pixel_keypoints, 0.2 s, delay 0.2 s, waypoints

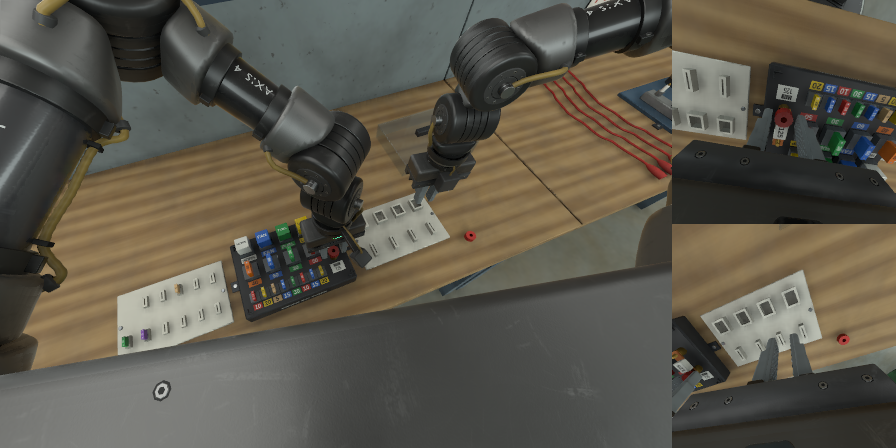R 195 -61 586, 0 48 88, 97 -20 11, 18. L -6 55 573, 0 48 88, -94 30 -16, 32. Base. Camera 602, 0 -48 -88

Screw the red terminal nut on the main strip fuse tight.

R606401499579460499595455499 L496496501492553487500522514 B500500500
